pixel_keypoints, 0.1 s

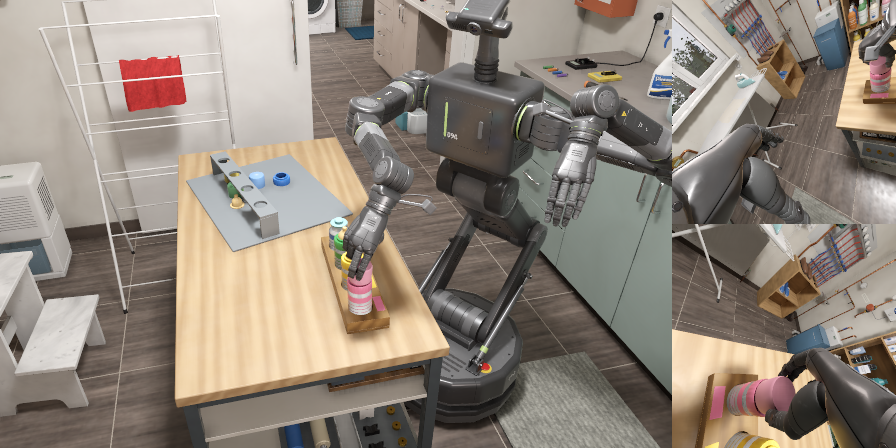R 58 99 1278, -22 76 62, -40 51 -76, 44, tips 18 16 124, 23 76 125, 7 74 125, -10 43 56, -22 42 51. L 472 -40 1186, 2 83 55, 49 -49 72, 96, tips 15 12 123, 21 -106 124, 4 -106 125, -13 -107 122, -28 -104 102. Base. Camera 950, -2 -83 -55

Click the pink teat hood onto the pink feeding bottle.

R537506502528555498520574507t503550479i497472492m498476491r500500500l501500501 L730395500 B500500500
